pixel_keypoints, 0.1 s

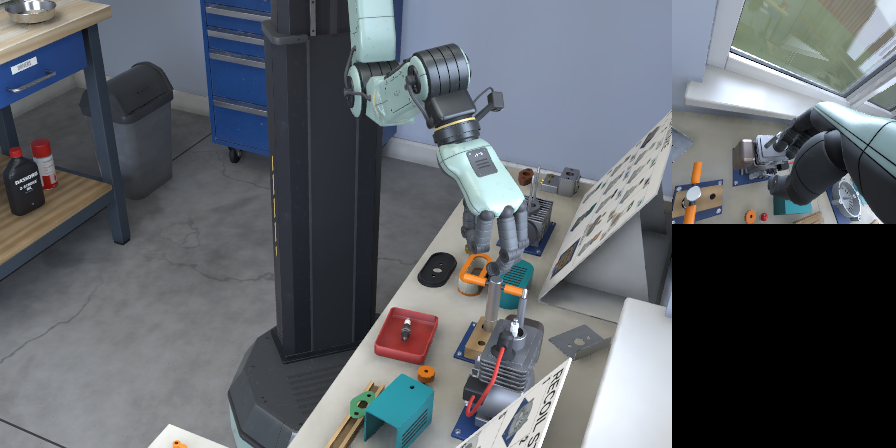R 216 39 1143, 0 84 54, 47 48 -74, 38, tips 19 28 149, 31 85 150, 8 85 150, -13 48 79. Camera 887, 0 -85 -53

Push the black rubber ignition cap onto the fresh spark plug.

R659439474633537473669564476t500500500i500500500m500500500r500501500
